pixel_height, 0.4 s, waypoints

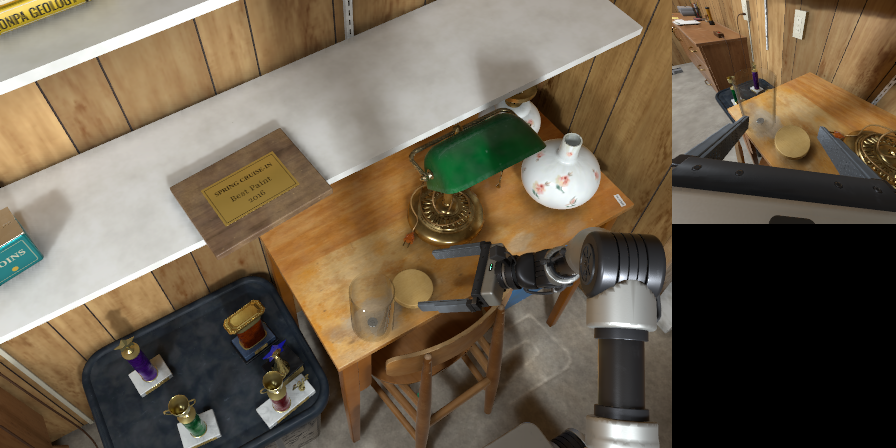R 137 1290 686, -81 54 23, 30 5 95, 128. Camera 1426, -5 84 55, 100 6 0

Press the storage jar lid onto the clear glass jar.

R426280063510490513500
